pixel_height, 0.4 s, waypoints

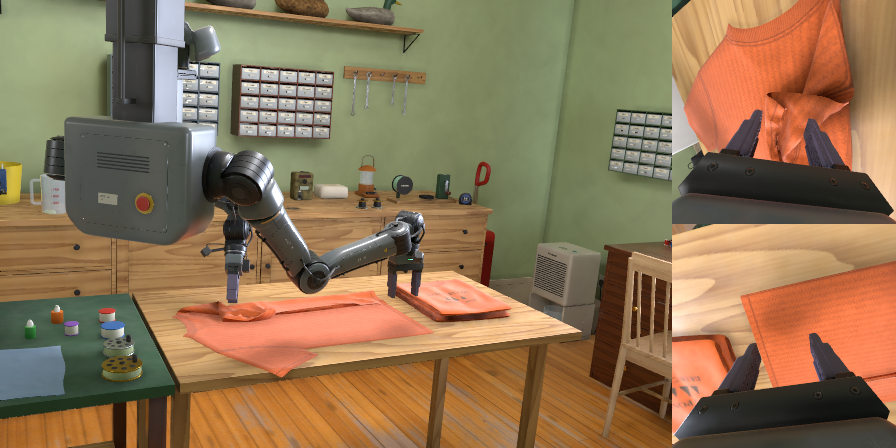R 238 581 1898, 0 100 0, -91 0 -42, 69. L -266 629 1892, 3 90 -44, -7 44 90, 60. Base. Camera 692, 1 20 98, 100 -7 0

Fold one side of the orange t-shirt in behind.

R402291112 L232297067518498502497
